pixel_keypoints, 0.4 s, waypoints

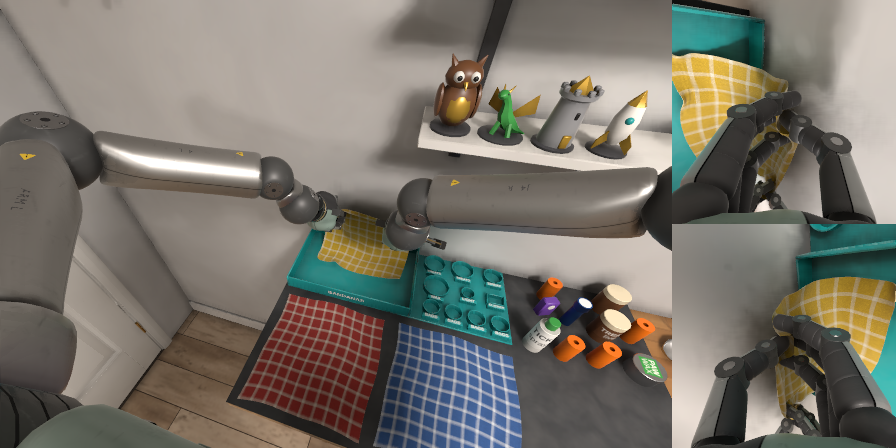R 159 17 740, 14 4 99, -29 96 1, 0, tips 0 -4 142, 23 -1 143, 0 13 148, -23 -1 143. L -3 -25 778, 29 5 96, 15 -99 1, 0, tips 0 4 144, 23 7 143, 0 -12 148, -23 7 143. Base. Camera 651, 0 -72 -69

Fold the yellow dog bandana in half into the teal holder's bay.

R563503431561499442558511442t500509495i500500500m500488495r500500499 L477472436494475445493486445t500487493i500500500m500514495r500500500 B500500500
